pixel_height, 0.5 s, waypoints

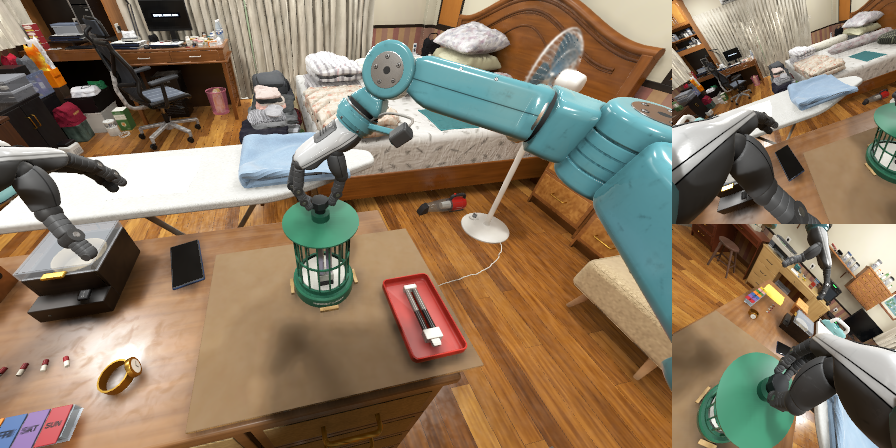R -28 288 386, 1 100 0, -100 1 -7, 24, tips 15 28 124, 24 67 125, 6 67 125. L -304 234 280, 37 92 14, 34 0 -94, 96, tips 14 27 114, 21 -121 115, 4 -122 116. Base. Head -17 42. Camera 536, 0 67 75, 100 0 0

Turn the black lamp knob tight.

R319199248501610500485t502515496i499491498m500491497 L108214302500500500499t501500500i500501500m500500500 E500500
